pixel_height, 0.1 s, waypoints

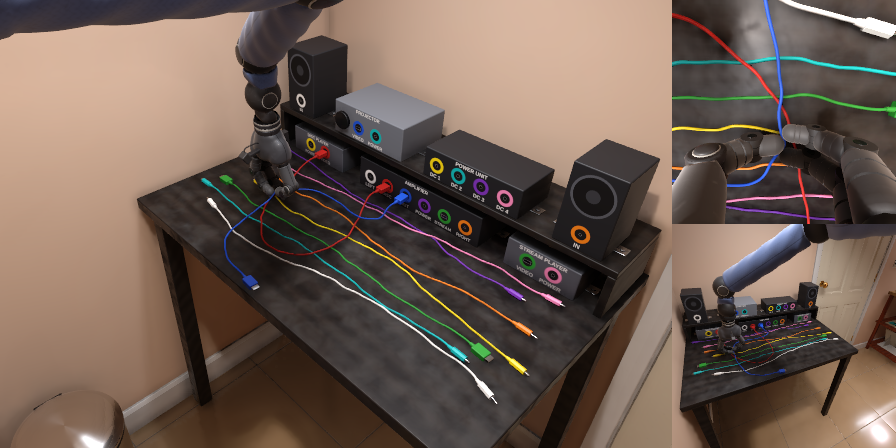R -135 754 1137, 6 100 7, -69 -2 72, 0, tips 0 -11 159, 15 7 160, -15 6 161. Base. Camera 775, 1 60 80, 100 -1 0

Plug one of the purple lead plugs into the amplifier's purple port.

R276192021500501499500t500501498i500501499m500500499 B500500500
